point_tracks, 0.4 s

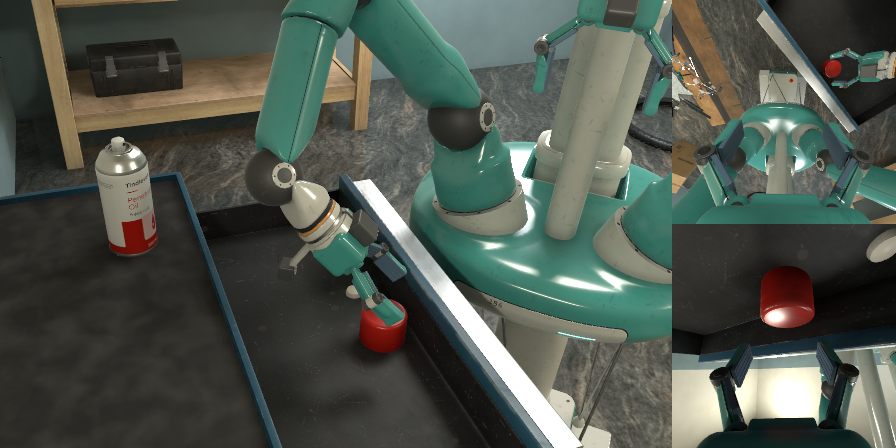R 80 95 901, 67 66 34, 12 -56 82, 81. L 266 -128 694, -4 82 57, -91 -26 31, 96. Camera 1521, 4 -82 -57
0: (334.9, 235.7, 0.859)
1: (392.8, 319.0, 0.859)
2: (396.6, 270.7, 0.942)
10: (625.2, -19.7, 0.626)
11: (535.5, 88.1, 0.712)
12: (651.2, 111.3, 0.676)

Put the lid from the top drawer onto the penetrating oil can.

0: (331.0, 251.8, 0.880)
1: (387.5, 333.3, 0.880)
2: (391.7, 284.8, 0.963)
10: (625.2, -19.6, 0.626)
11: (535.4, 88.2, 0.712)
12: (651.2, 111.4, 0.676)
